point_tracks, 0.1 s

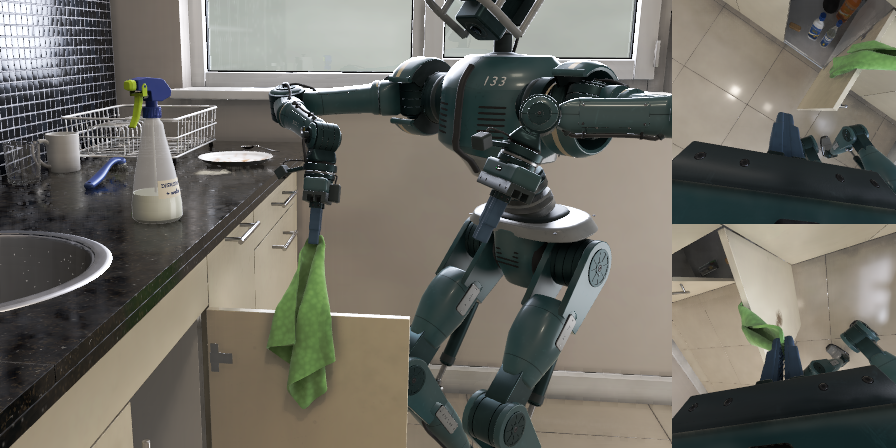R -45 29 1514, -9 100 -2, 10 3 99, 4. L 238 16 1200, -41 90 12, -23 -23 94, 0. Camera 1180, 0 -97 -24
0: (318.2, 179.1, 1.517)
1: (312.4, 237.3, 1.502)
2: (314.0, 237.4, 1.526)
10: (513.9, 165.4, 1.185)
11: (478.8, 231.3, 1.210)
12: (484.0, 234.4, 1.191)

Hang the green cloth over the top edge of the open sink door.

0: (321.2, 193.5, 1.555)
1: (314.7, 250.1, 1.537)
2: (316.1, 250.4, 1.561)
10: (513.9, 165.4, 1.185)
11: (478.8, 231.4, 1.209)
12: (484.0, 234.4, 1.191)
